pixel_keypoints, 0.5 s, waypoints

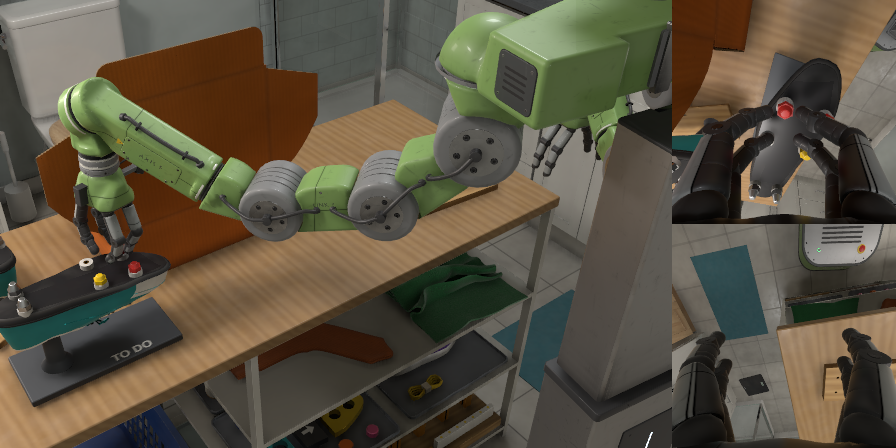R 508 -143 1678, -1 81 59, -88 27 -38, 126, tips 18 -74 147, 18 74 147, -18 74 147, -18 -74 147. L -375 38 1277, -5 84 55, 80 36 -48, 24, tips 19 20 146, 18 -20 147, -18 -20 147, -18 20 147. Base. Camera 982, 1 -81 -59

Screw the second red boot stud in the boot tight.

R740328500754390500704413500 L273444503297535514274541490t500496500i500505500m500505500r500495500 B500500500
